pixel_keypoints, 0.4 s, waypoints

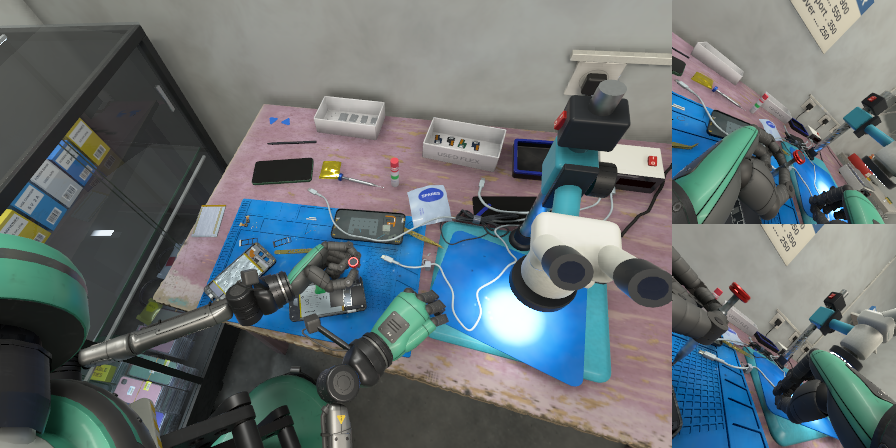R 158 146 648, 61 6 79, 46 -84 -29, 0, tips 14 40 124, 22 48 125, 4 50 125, -12 51 122, -28 53 109. L 48 85 663, 97 18 -13, -22 85 -48, 0, tips 18 -37 106, 19 -54 108, 6 -46 62, -10 -43 56, -22 -42 51. Camera 694, -15 -52 -84

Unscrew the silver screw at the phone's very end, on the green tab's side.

R554633498582627500590611497t501504499i501502500m500500500r500500500l500501500 L464537498523573486527555489t503484491i503515490m500501501r500500500l500500500
